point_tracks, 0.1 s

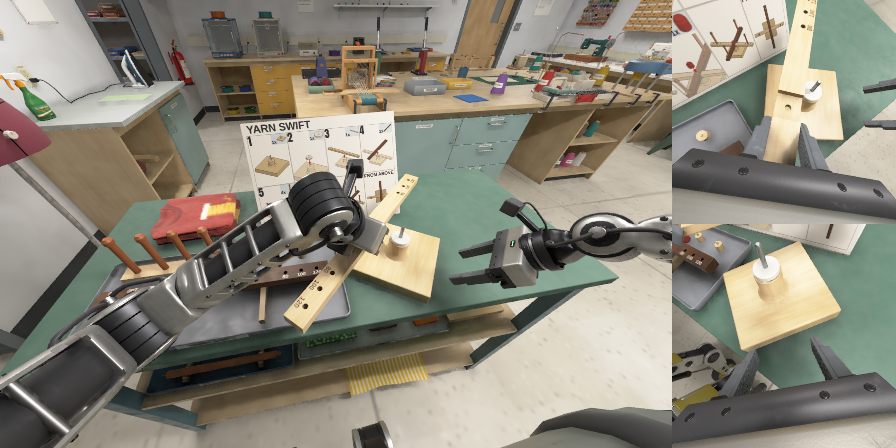R 267 88 474, -52 33 79, 57 -55 61, 72. L 55 26 446, 35 22 91, 83 38 -41, 36. Base. Head -13 43. Camera 462, 0 -73 -68
0: (528.8, 251.5, 0.380)
1: (455.6, 280.1, 0.446)
2: (465.6, 250.9, 0.502)
10: (344.1, 222.4, 0.337)
11: (375.4, 241.8, 0.435)
12: (350.8, 230.5, 0.457)
base: (0.000, 0.000, 0.000)
head: (-0.219, 0.745)

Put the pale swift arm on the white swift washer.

0: (528.8, 251.5, 0.380)
1: (455.5, 280.1, 0.446)
2: (465.5, 250.9, 0.502)
10: (378.9, 216.1, 0.342)
11: (396.3, 232.8, 0.446)
12: (374.6, 225.6, 0.462)
head: (-0.218, 0.744)
